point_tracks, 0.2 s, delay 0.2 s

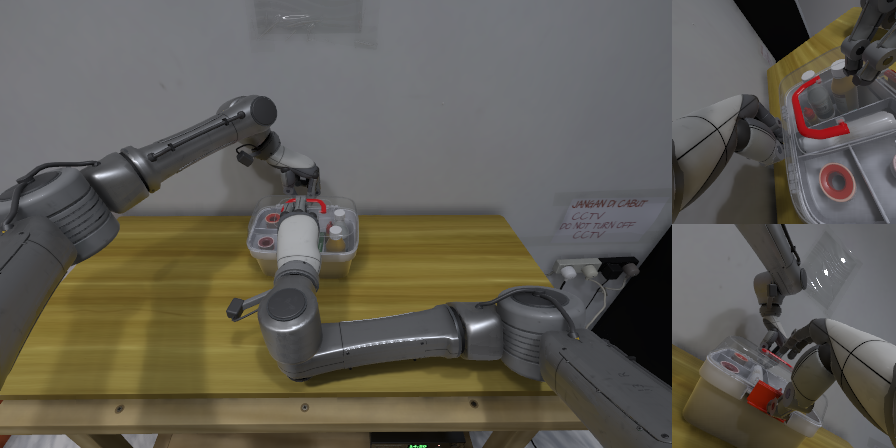R -73 19 631, 0 1 100, 1 -100 1, 76, tips 11 2 133, 26 94 136, 7 93 135, -11 43 72. L -78 -44 774, 0 80 60, -98 11 -14, 0, tips 18 -46 134, 24 -55 136, 7 -54 134, -11 -45 63. Base. Head 5 37. Camera 1275, 0 -80 -60
0: (287.9, 235.1, 0.511)
1: (296.8, 258.2, 0.631)
2: (297.2, 208.1, 0.631)
3: (0.011, 0.002, 0.133)
4: (0.026, 0.094, 0.136)
5: (0.007, 0.093, 0.135)
6: (-0.011, 0.043, 0.072)
10: (297.9, 157.1, 0.701)
11: (297.3, 204.5, 0.772)
12: (305.8, 203.7, 0.775)
13: (0.018, -0.046, 0.134)
14: (0.024, -0.055, 0.136)
15: (0.007, -0.054, 0.134)
16: (-0.011, -0.045, 0.063)
base: (0.000, 0.000, 0.000)
head: (0.087, 0.641)

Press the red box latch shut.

0: (290.1, 237.5, 0.523)
1: (298.9, 256.9, 0.644)
2: (299.1, 208.8, 0.641)
3: (0.011, 0.007, 0.135)
4: (0.026, 0.099, 0.136)
5: (0.007, 0.099, 0.135)
10: (299.2, 160.3, 0.701)
11: (298.2, 207.6, 0.771)
12: (306.7, 206.8, 0.774)
13: (0.018, -0.051, 0.132)
14: (0.024, -0.053, 0.134)
15: (0.007, -0.053, 0.134)
head: (0.085, 0.641)
